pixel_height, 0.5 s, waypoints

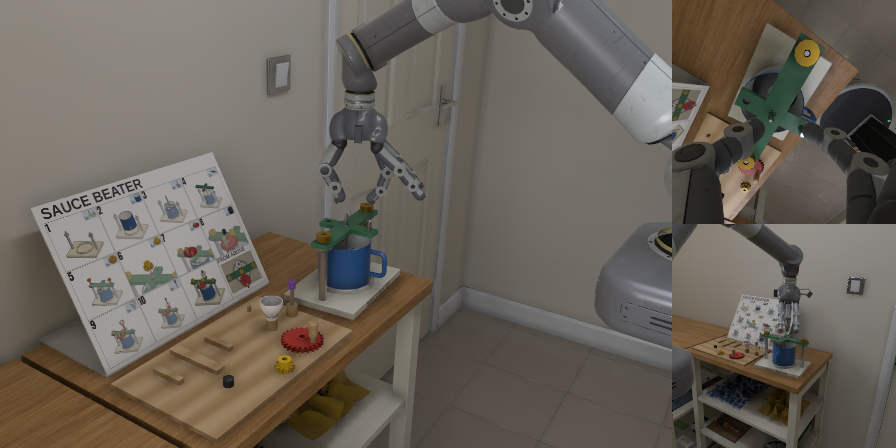R 53 455 1284, 0 100 1, 100 0 -4, 41, tips 0 -33 176, 30 124 157, 0 31 178, -30 124 157. Camera 669, 1 38 93, 100 -3 0

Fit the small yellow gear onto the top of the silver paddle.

R321237187499512497501t500500499i500500500m500500500r500500500
